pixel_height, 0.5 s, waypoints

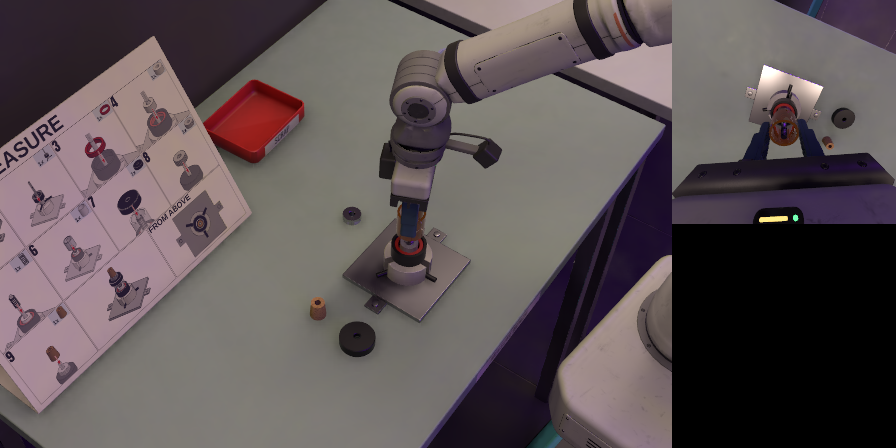R 101 988 856, 0 100 0, -21 0 -98, 37. Base. Camera 1108, 0 76 65, 100 0 0

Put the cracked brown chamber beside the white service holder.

R412171191500500500494 B500500500
